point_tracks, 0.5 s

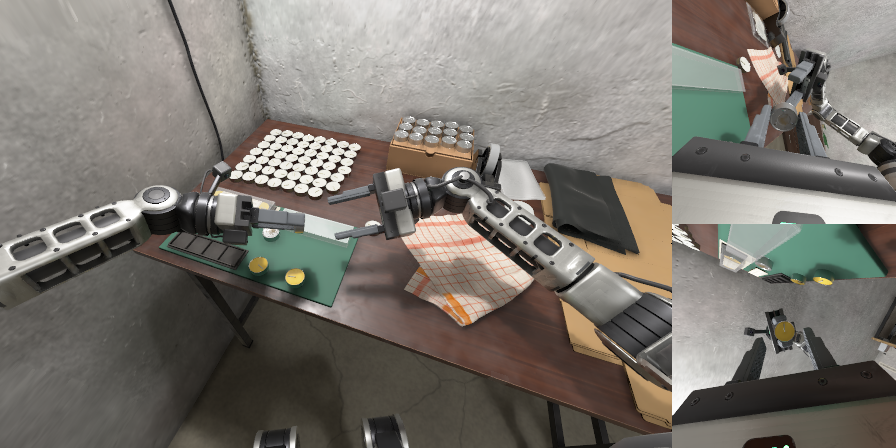R 4 -12 482, -97 22 10, 20 97 -16, 54. L -69 -3 474, 97 9 23, 25 -17 -95, 36. Base. Head -6 49. Camera 1236, 0 -66 -75
0: (405.5, 201.1, 0.470)
1: (333.4, 196.6, 0.488)
2: (341.8, 236.8, 0.476)
10: (221.0, 214.6, 0.446)
11: (296.7, 218.2, 0.447)
12: (293.3, 223.9, 0.500)
base: (0.000, 0.000, 0.000)
head: (-0.099, 0.852)

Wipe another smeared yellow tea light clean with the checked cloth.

0: (420.9, 205.2, 0.483)
1: (351.6, 189.6, 0.482)
2: (355.5, 230.9, 0.470)
10: (251.9, 217.1, 0.465)
11: (322.6, 209.2, 0.447)
12: (322.3, 215.5, 0.499)
